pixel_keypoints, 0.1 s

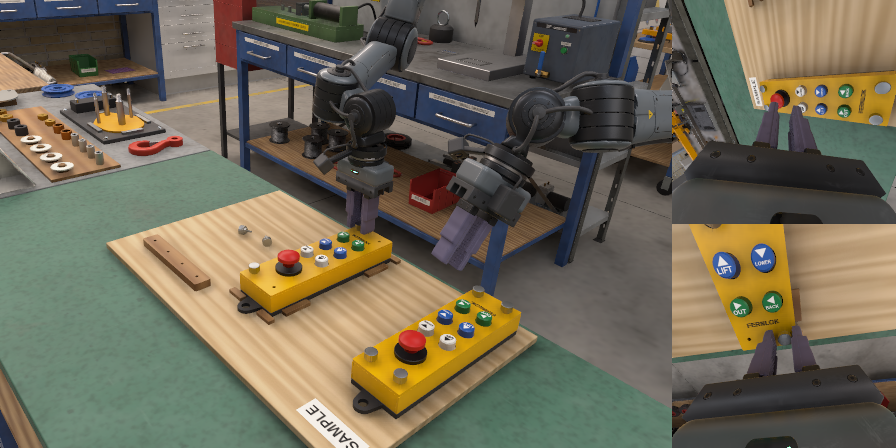R 46 -2 1061, -5 89 46, -69 -37 63, 24. L 154 42 775, -49 86 15, 78 36 51, 18. Base. Camera 565, 5 -88 -47

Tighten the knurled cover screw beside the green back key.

R528406500535499508512493492 L660430500 B500500500
